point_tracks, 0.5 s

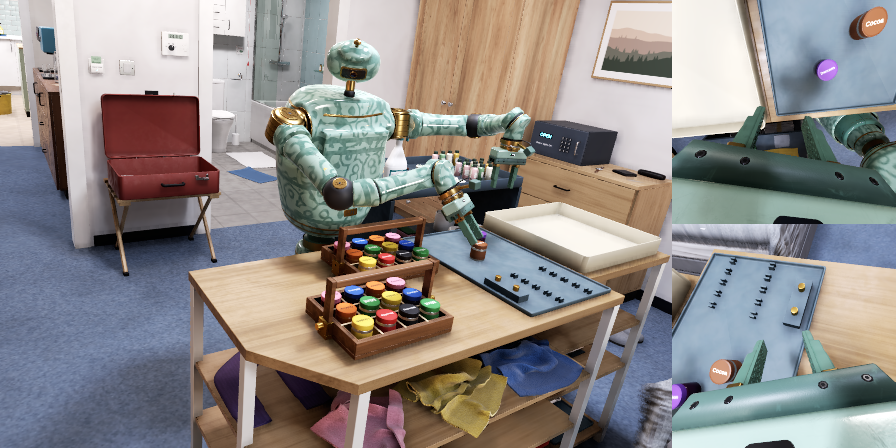R 393 38 1437, 49 87 -4, -50 25 -83, 50. L 557 -133 1711, -9 93 35, -97 -1 -23, 52. Base. Camera 617, 10 -93 -35
0: (453.1, 199.4, 1.442)
1: (477.9, 233.0, 1.466)
2: (470.9, 239.9, 1.408)
10: (508.7, 148.0, 1.669)
11: (491.3, 182.9, 1.703)
12: (510.8, 183.5, 1.719)
base: (0.000, 0.000, 0.000)

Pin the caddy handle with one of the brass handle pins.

0: (474.1, 222.3, 1.399)
1: (499.7, 256.3, 1.423)
2: (493.5, 264.4, 1.365)
